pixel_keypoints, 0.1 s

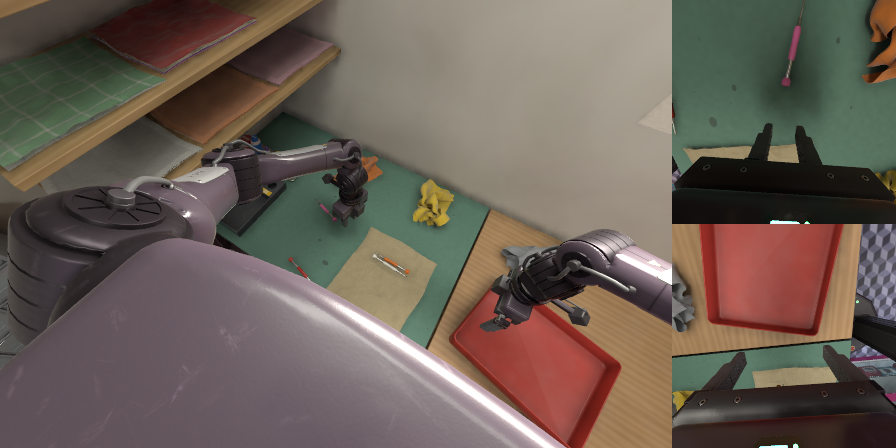R 381 195 646, 0 51 86, -57 71 -41, 110. L 43 -15 892, 0 51 86, 69 -62 37, 32. Base. Head 35 59. Camera 839, 0 -51 -86

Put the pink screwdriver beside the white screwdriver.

R687598500 L503449524508475521497489522 B500500500
